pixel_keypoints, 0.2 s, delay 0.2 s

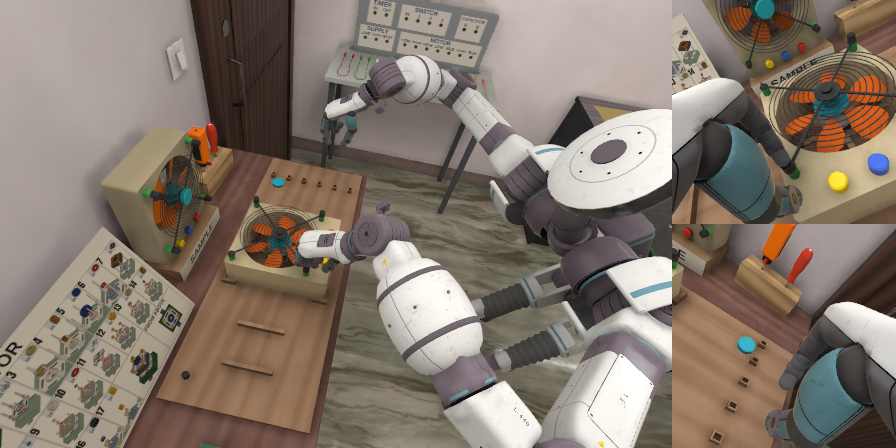R 1 -266 1148, -11 65 75, -98 -21 4, 13, tips 22 34 153, 23 82 154, 9 54 93. L -48 100 883, -12 55 83, 97 23 -1, 13, tips 21 -34 153, 23 -81 154, 9 -54 93. Base. Camera 1697, 11 -66 -74

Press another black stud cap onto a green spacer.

R503325501505377500492373501t500500500i500500500m500500501 L482526509487565507472561508t500500500i499499500m500500500 B500500500
